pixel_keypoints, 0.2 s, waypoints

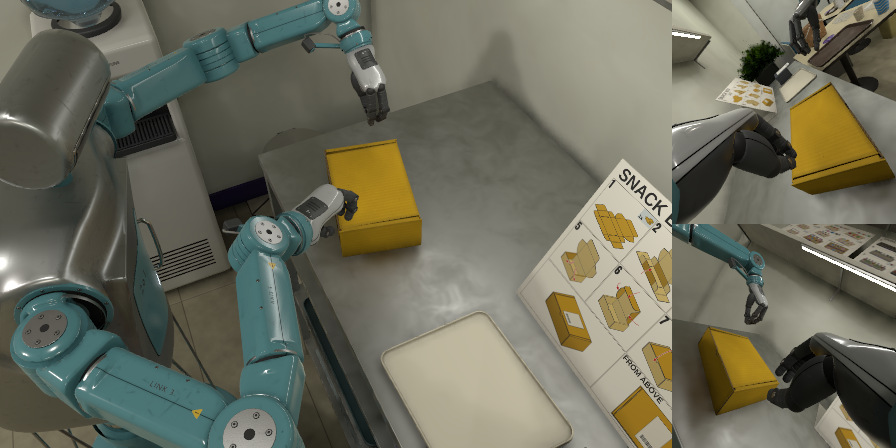R 0 -5 1052, 29 28 91, 58 -81 6, 21, tips 15 29 125, 21 65 126, 4 66 125. L 74 -217 1275, 15 76 64, -45 -52 73, 0, tips 14 -42 124, 22 -51 125, 4 -50 125. Base. Camera 1788, -8 -68 -73

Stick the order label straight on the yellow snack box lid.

R484502472500535481513498477t500500500i500500500m500500500 L528259500532336501538343498t501496499i500502499m500501500 B500500500
